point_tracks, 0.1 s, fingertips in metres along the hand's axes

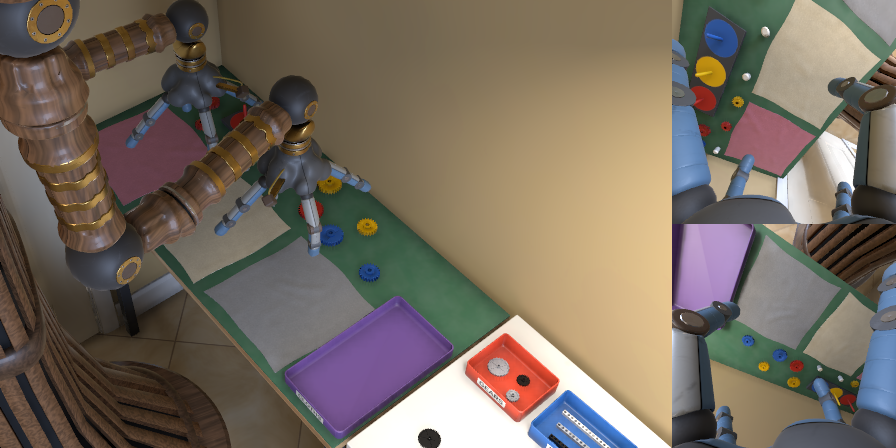R -78 -20 1719, -3 66 75, -40 -70 60, 158, tips 0 -91 179, 146 0 158, 0 86 179, -146 0 158. L -291 -199 1929, -3 66 75, 41 70 -59, 158, tips 0 91 179, 146 0 157, 0 -86 179, -146 0 158. Base. Camera 2297, 3 -66 -75
0: (293.3, 167.7, 1.629)
1: (311.9, 245.8, 1.666)
2: (276.7, 180.9, 1.772)
3 thumb: (0.000, -0.091, 0.179)
4 index: (0.146, 0.000, 0.158)
5 middle: (0.000, 0.086, 0.179)
6 ring: (-0.146, 0.000, 0.158)
10: (193.3, 85.8, 1.839)
11: (211.9, 156.7, 1.877)
12: (185.3, 103.5, 1.982)
13 thumb: (0.000, 0.091, 0.179)
14 index: (0.146, 0.000, 0.157)
15 middle: (0.000, -0.086, 0.179)
16 ring: (-0.146, 0.000, 0.158)
base: (0.000, 0.000, 0.000)

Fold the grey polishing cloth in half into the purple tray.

0: (289.6, 170.7, 1.625)
1: (306.5, 245.9, 1.666)
2: (274.7, 186.4, 1.763)
3 thumb: (0.000, -0.084, 0.179)
4 index: (0.146, 0.000, 0.157)
5 middle: (0.000, 0.075, 0.179)
6 ring: (-0.146, 0.000, 0.157)
10: (200.7, 88.1, 1.830)
11: (217.5, 156.7, 1.872)
12: (193.6, 108.1, 1.968)
13 thumb: (0.000, 0.083, 0.179)
15 middle: (0.000, -0.075, 0.179)
16 ring: (-0.146, 0.000, 0.157)
